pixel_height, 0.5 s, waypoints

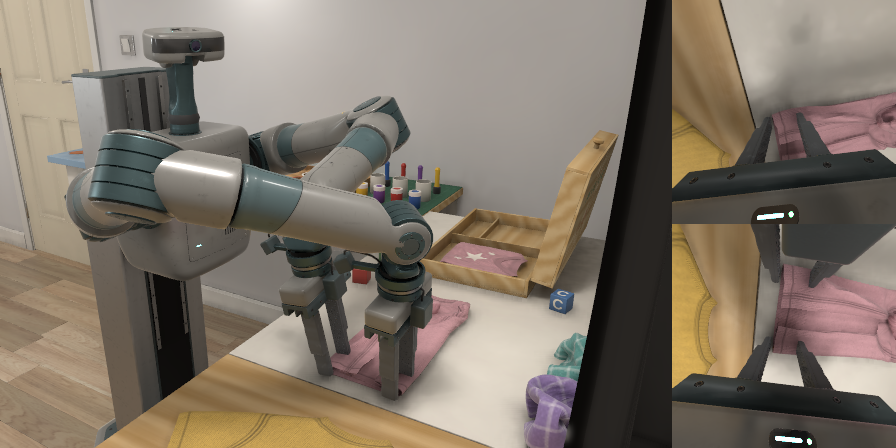R 91 530 775, 3 99 15, 52 -14 84, 48. L -9 528 836, 18 98 6, 50 -14 85, 47. Base. Camera 549, 0 33 94, 100 1 0

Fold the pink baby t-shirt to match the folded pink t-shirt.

R397381014 L333359015500500500497
